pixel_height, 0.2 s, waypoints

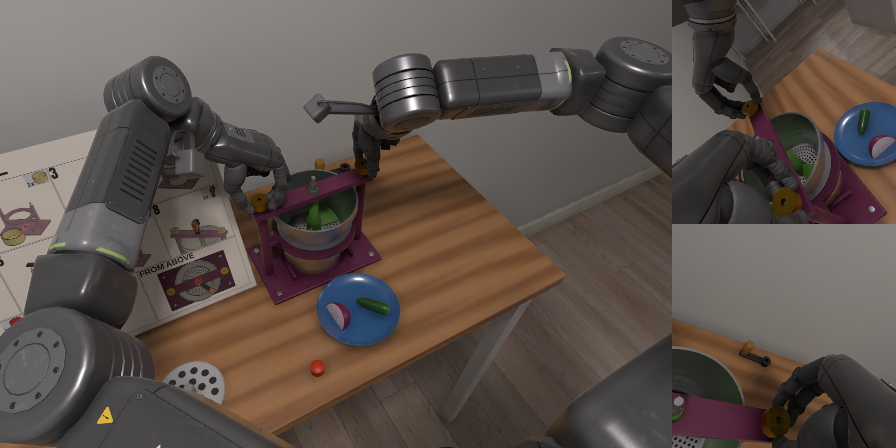R 61 480 555, 0 100 -1, -11 1 99, 15, tips 8 34 123, 23 69 125, 6 58 124, -10 42 57, -22 41 52. L -101 480 469, 0 100 0, -91 0 -41, 19, tips 19 -29 124, 23 -62 125, 5 -63 125, -10 -41 57, -22 -41 52. Base. Camera 666, 2 75 67, 100 -2 0

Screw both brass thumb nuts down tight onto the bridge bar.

R364164187501504501499t507503500i500499500m501502501r500500502l500500502 L259199188501503499485t495485495i499505498m500506498r499500500l500500499
